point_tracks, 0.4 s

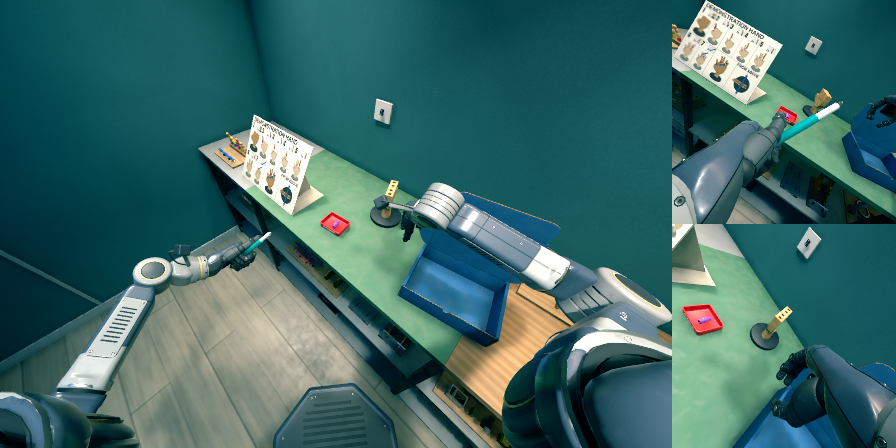R 200 23 639, 0 67 74, 26 -72 65, 27, tips 14 26 124, 24 68 125, 6 67 126, -10 40 66, -21 39 59. L -207 115 626, 86 41 29, -9 69 -72, 0, tips 54 -100 78, 23 -46 56, 5 -43 52, -12 -41 46, -29 -39 49. Base. Head -5 48. Camera 1483, 0 -67 -74
0: (416.5, 199.6, 0.550)
1: (404.6, 237.2, 0.624)
2: (405.5, 225.1, 0.654)
3: (0.014, 0.026, 0.124)
4: (0.024, 0.068, 0.125)
5: (0.006, 0.067, 0.126)
6: (-0.010, 0.040, 0.066)
7: (-0.021, 0.039, 0.059)
10: (217.5, 247.7, 0.591)
11: (259.9, 267.1, 0.619)
12: (262.2, 261.2, 0.633)
13: (0.054, -0.100, 0.078)
14: (0.023, -0.046, 0.056)
15: (0.005, -0.043, 0.052)
16: (-0.012, -0.041, 0.046)
17: (-0.029, -0.039, 0.049)
base: (0.000, 0.000, 0.000)
head: (-0.088, 0.837)

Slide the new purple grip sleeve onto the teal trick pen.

0: (416.6, 199.6, 0.550)
1: (404.7, 237.2, 0.624)
2: (405.6, 225.1, 0.654)
3: (0.015, 0.026, 0.124)
4: (0.024, 0.067, 0.126)
7: (-0.021, 0.040, 0.059)
10: (217.6, 247.7, 0.591)
11: (260.0, 267.1, 0.619)
12: (262.3, 261.2, 0.633)
14: (0.023, -0.047, 0.055)
15: (0.005, -0.045, 0.053)
16: (-0.012, -0.042, 0.046)
17: (-0.029, -0.040, 0.048)
base: (-0.038, -0.049, -0.101)
head: (-0.087, 0.836)
